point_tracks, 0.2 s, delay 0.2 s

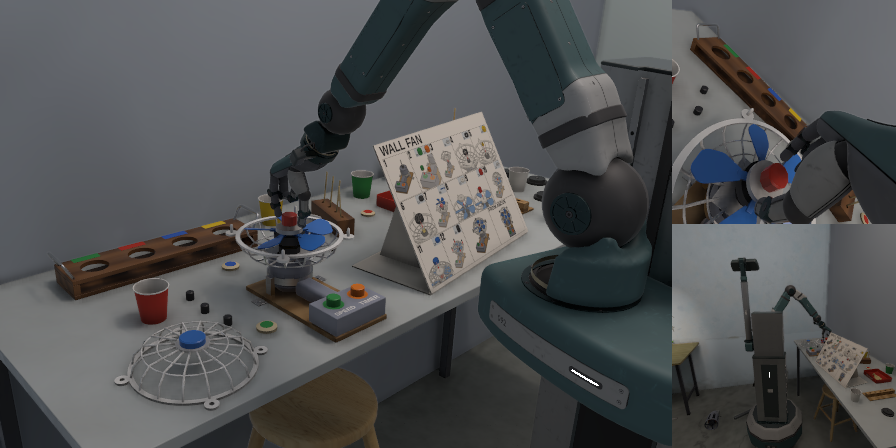R -83 -16 1199, -2 93 37, -68 -29 68, 33, tips 15 14 124, 15 79 125, 7 43 73. Base. Camera 580, 2 -93 -37
0: (288.3, 149.0, 1.155)
1: (298.0, 218.1, 1.181)
2: (279.4, 210.0, 1.217)
3: (0.015, 0.014, 0.124)
4: (0.015, 0.079, 0.125)
5: (0.007, 0.043, 0.073)
base: (0.000, 0.000, 0.000)

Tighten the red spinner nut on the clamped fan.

0: (303.4, 150.9, 1.145)
1: (312.7, 220.7, 1.171)
2: (294.1, 212.3, 1.207)
4: (0.015, 0.080, 0.125)
5: (0.007, 0.044, 0.074)
